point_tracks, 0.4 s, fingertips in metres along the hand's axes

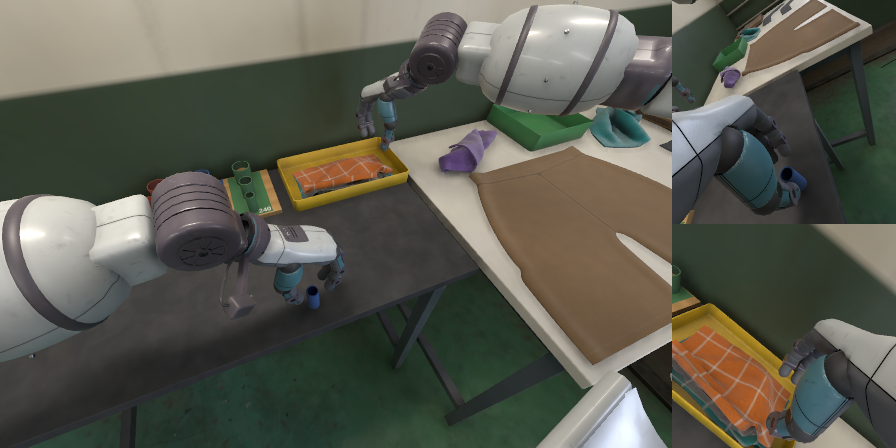R 98 -218 728, 0 66 75, -53 -64 56, 52, tips 21 22 153, 30 94 154, 6 94 154. L -41 111 514, 1 67 74, -84 42 -36, 39, tips 22 -28 153, 30 -87 154, 6 -88 154. Head -32 49. Camera 530, 0 -66 -75
0: (379.8, 86.3, 0.638)
1: (383.2, 142.1, 0.708)
2: (365.8, 128.5, 0.748)
3 thumb: (0.021, 0.022, 0.153)
4 index: (0.030, 0.094, 0.154)
5 middle: (0.006, 0.094, 0.154)
10: (305.6, 243.9, 0.425)
11: (296.9, 294.4, 0.504)
12: (325.9, 277.8, 0.525)
13 thumb: (0.022, -0.028, 0.153)
14 index: (0.030, -0.087, 0.154)
15 middle: (0.006, -0.088, 0.154)
head: (-0.550, 0.849)

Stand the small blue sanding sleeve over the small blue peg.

0: (379.8, 86.3, 0.638)
1: (383.3, 142.1, 0.708)
2: (365.8, 128.5, 0.748)
5 middle: (0.006, 0.093, 0.154)
10: (306.9, 254.4, 0.445)
11: (298.3, 301.3, 0.524)
12: (326.2, 285.1, 0.545)
14 index: (0.030, -0.086, 0.154)
